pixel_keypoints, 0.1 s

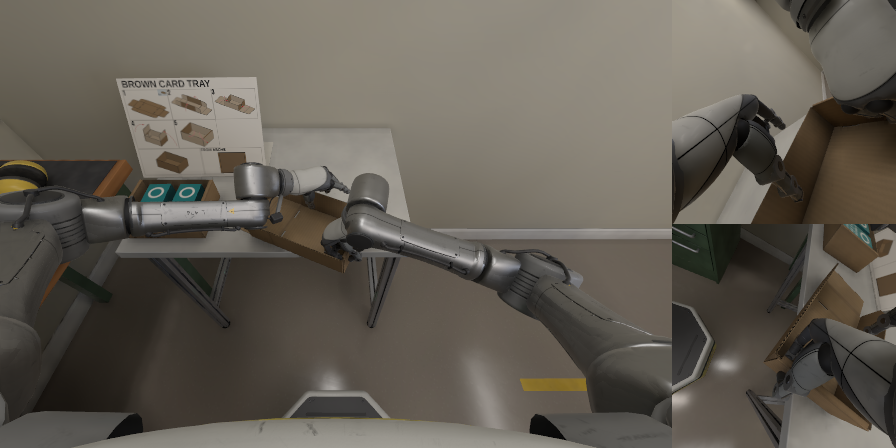R 30 92 713, 33 66 67, -88 -4 47, 1, tips 18 38 121, 19 61 122, 7 50 68, -11 47 60. L -15 -74 762, 35 28 89, -86 48 18, 67, tips 9 9 133, 20 -99 138, 7 -48 82, -11 -43 71. Base. Head 0 52. Camera 648, 0 -61 -79

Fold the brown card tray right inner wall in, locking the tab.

R501505504518548509514547503t504521489i501492498m500499500r500499501 L485423471487469471517442472t501500500i496488497m500501499 B500500500
